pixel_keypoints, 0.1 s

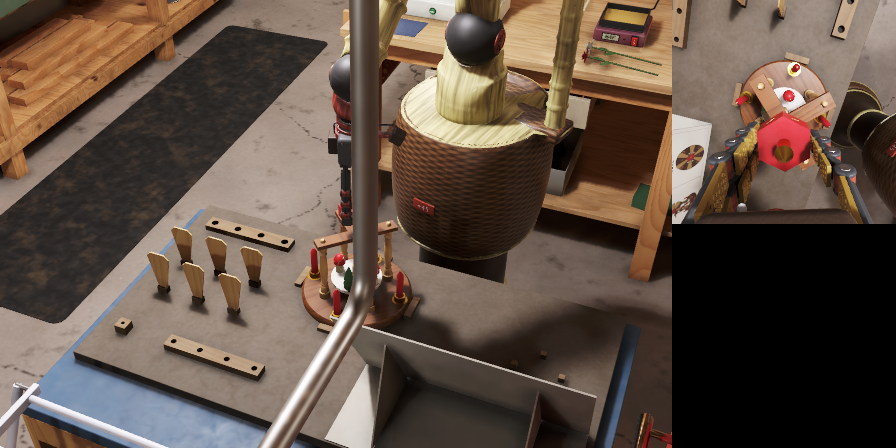R 37 -35 1644, 3 78 62, 12 -62 77, 57. Base. Camera 1245, -3 -78 -62

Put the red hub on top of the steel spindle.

R517402505516495507520464502 B500500500
